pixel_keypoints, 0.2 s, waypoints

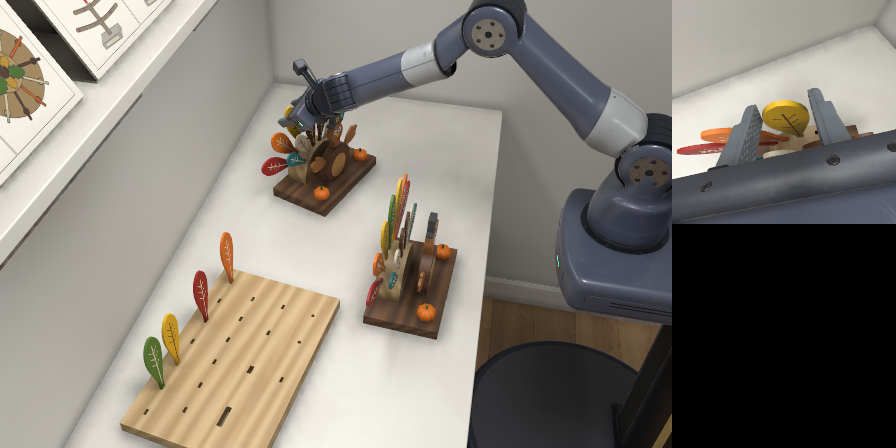R -103 -251 1574, -53 5 85, 50 -79 36, 47. Base. Camera 1096, 0 -74 -68

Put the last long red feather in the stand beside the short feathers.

R471308460436341463452308463 B500499500
